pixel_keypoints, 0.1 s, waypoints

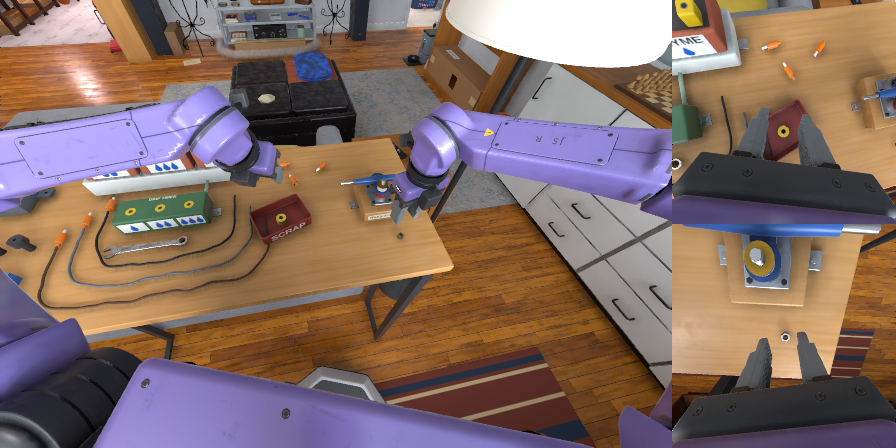R 153 -23 554, -4 52 85, 91 -33 25, 35. L -144 -104 523, 7 9 99, 98 15 -9, 40. Base. Head 10 54. Camera 515, 2 -57 -82

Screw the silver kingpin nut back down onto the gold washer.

R584451540557507531577495530 L406393502445429501417422502 B500500500
